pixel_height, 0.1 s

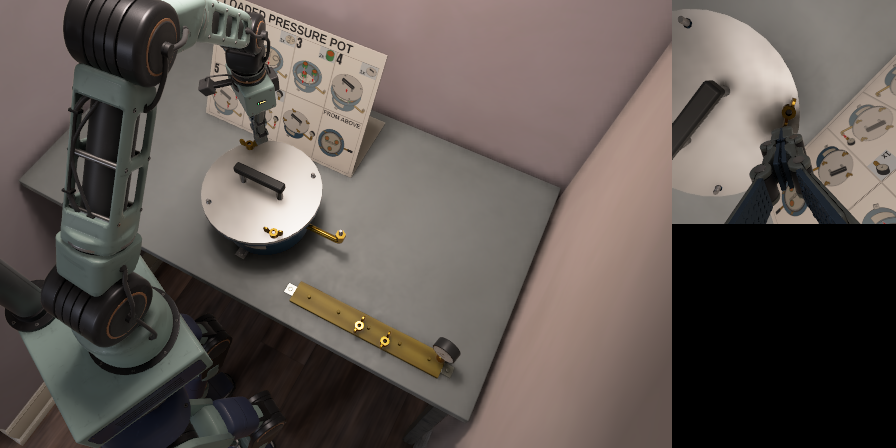R -159 909 708, -1 100 0, -47 -1 88, 0. Camera 1072, 0 88 48, 100 0 0

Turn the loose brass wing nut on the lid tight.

R249144161500500500501
